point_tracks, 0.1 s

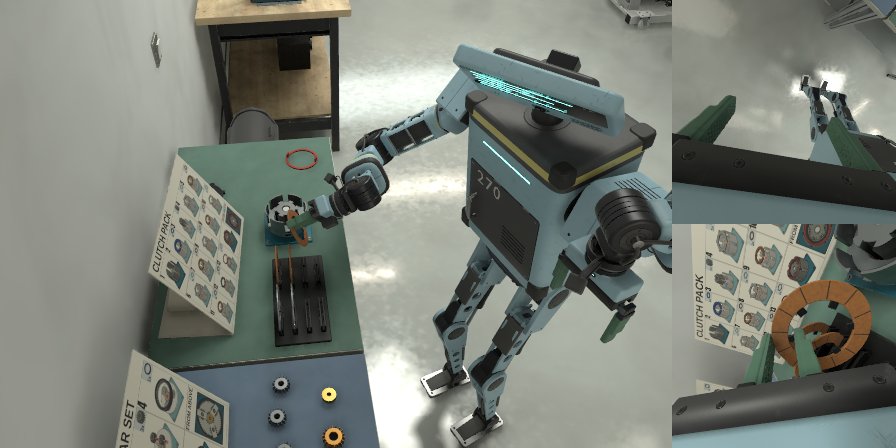R -111 2 1474, -88 39 26, 35 16 93, 25. L 413 141 935, 1 70 72, -43 -64 63, 110. Base. Camera 1217, -1 -70 -71
0: (333.0, 205.8, 1.442)
1: (289.6, 222.5, 1.453)
2: (296.6, 225.1, 1.495)
10: (604.9, 260.4, 0.849)
11: (554.5, 279.6, 0.976)
12: (609.8, 336.7, 0.894)
base: (0.000, 0.000, 0.000)

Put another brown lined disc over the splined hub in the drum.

0: (325.1, 194.8, 1.445)
1: (286.4, 216.6, 1.475)
2: (293.0, 217.8, 1.504)
10: (605.0, 260.2, 0.849)
11: (554.6, 279.5, 0.976)
12: (609.9, 336.5, 0.894)
